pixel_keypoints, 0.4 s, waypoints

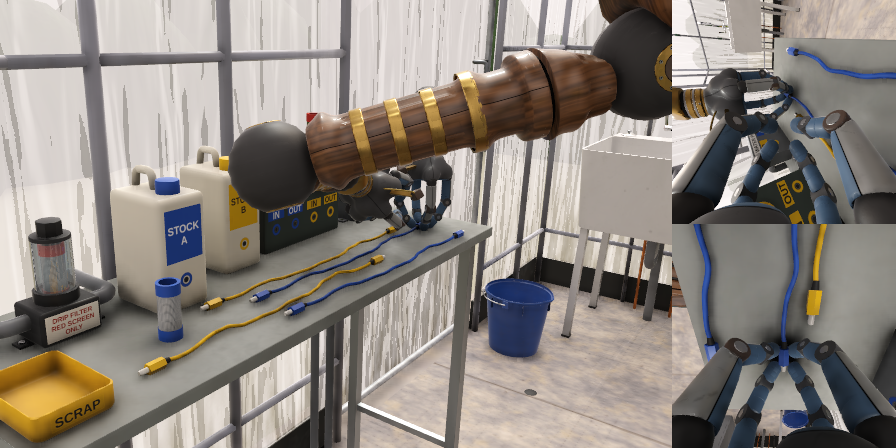R 208 -8 1575, -2 96 29, -17 -29 94, 24, tips 0 -22 179, 21 1 180, 0 21 179, -20 0 180. L 119 -44 1430, 40 20 89, 48 79 -39, 31, tips 0 26 177, 25 0 177, 0 -25 177, -25 0 177. Base. Camera 462, 2 -96 -29

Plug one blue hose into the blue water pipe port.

R587423501586498503582491498t500503498i495499496m500492497r509500496 L533449500559484499545453501t500503501i504500502m500496502r496500502 B500500500
